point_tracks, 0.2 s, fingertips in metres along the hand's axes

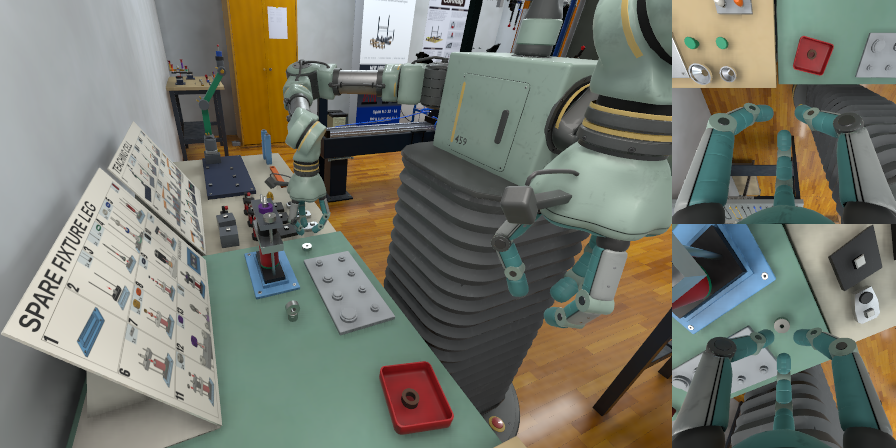R -75 7 829, -4 86 51, 62 -38 69, 27, tips 0 -22 146, 18 11 147, -18 10 146. L 209 70 317, -3 86 51, -79 -34 51, 29, tips 0 23 146, 20 -11 146, -20 -11 146. Base. Camera 505, 4 -86 -51
0: (305.6, 182.9, 0.767)
1: (299.7, 229.2, 0.813)
2: (312.0, 222.2, 0.845)
3 thumb: (0.000, -0.022, 0.146)
4 index: (0.018, 0.011, 0.147)
5 middle: (-0.018, 0.010, 0.146)
10: (601.9, 182.0, 0.255)
11: (518.7, 283.0, 0.330)
12: (575.0, 305.7, 0.304)
13 thumb: (0.000, 0.023, 0.146)
14 index: (0.020, -0.011, 0.146)
15 middle: (-0.020, -0.011, 0.146)
base: (0.000, 0.000, 0.000)

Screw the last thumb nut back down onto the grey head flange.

0: (305.9, 191.3, 0.776)
1: (299.4, 237.1, 0.819)
2: (312.9, 229.1, 0.855)
3 thumb: (0.000, -0.024, 0.146)
4 index: (0.020, 0.012, 0.147)
5 middle: (-0.021, 0.012, 0.146)
10: (602.1, 182.0, 0.255)
11: (518.9, 283.1, 0.330)
12: (575.0, 305.6, 0.304)
13 thumb: (0.000, 0.022, 0.146)
14 index: (0.020, -0.012, 0.146)
